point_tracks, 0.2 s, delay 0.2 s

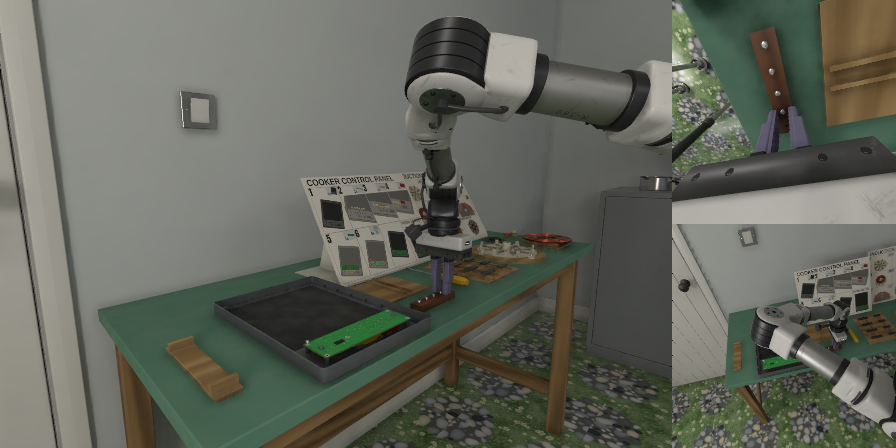R 232 138 816, 2 99 16, -67 -10 73, 14. Base. Camera 299, -2 -99 -16
0: (442.1, 232.3, 0.796)
1: (447.8, 287.9, 0.803)
2: (434.0, 284.3, 0.828)
base: (0.000, 0.000, 0.000)

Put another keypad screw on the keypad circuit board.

0: (441.8, 232.4, 0.796)
1: (444.6, 287.3, 0.808)
2: (436.5, 285.1, 0.823)
